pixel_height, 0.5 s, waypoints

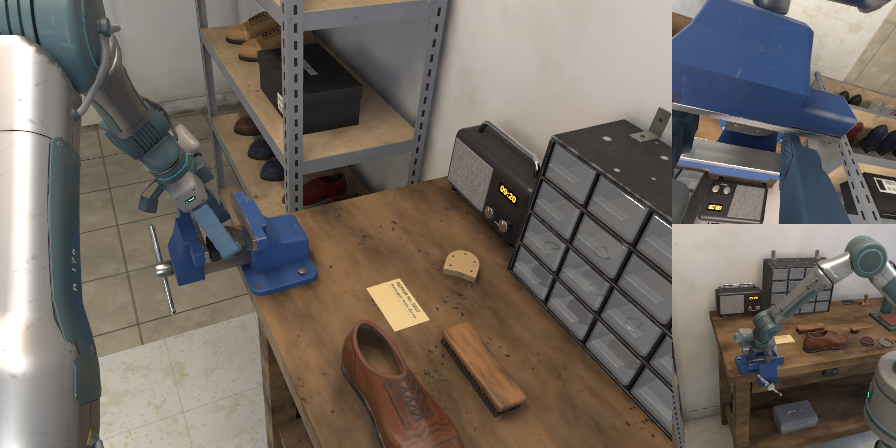R -185 637 781, 39 89 24, -40 -7 91, 90. Camera 731, 3 63 77, 100 -4 0

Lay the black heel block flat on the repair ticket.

R224224085501500500444
